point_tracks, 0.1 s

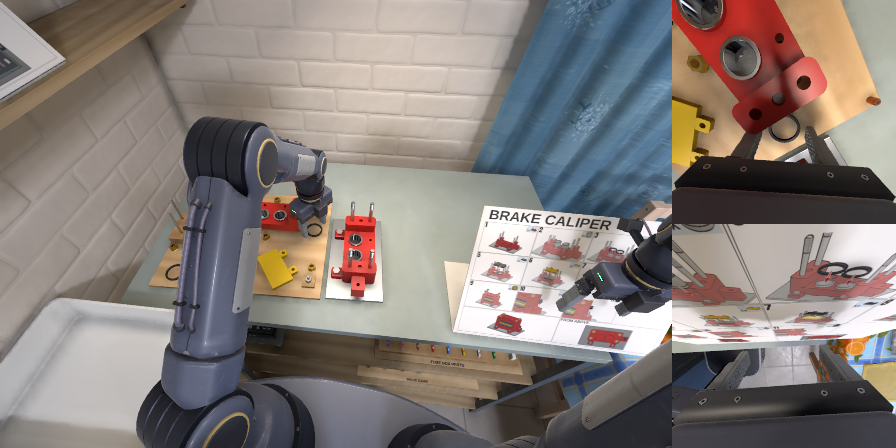R 493 159 568, 1 64 77, 100 6 -6, 100. L -63 6 842, 0 64 77, 69 -56 46, 60. Base. Head 12 50. Camera 1502, 0 -64 -77
0: (642.0, 274.4, 0.476)
1: (559.7, 303.4, 0.572)
2: (625.2, 308.2, 0.565)
10: (309.9, 195.1, 0.750)
11: (322.7, 217.5, 0.860)
12: (302.1, 233.4, 0.823)
base: (0.000, 0.000, 0.000)
head: (0.203, 0.878)

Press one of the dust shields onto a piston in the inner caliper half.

0: (641.9, 274.4, 0.476)
1: (559.7, 303.4, 0.572)
2: (625.2, 308.2, 0.565)
10: (310.0, 196.9, 0.754)
11: (322.7, 218.9, 0.865)
12: (302.3, 234.7, 0.828)
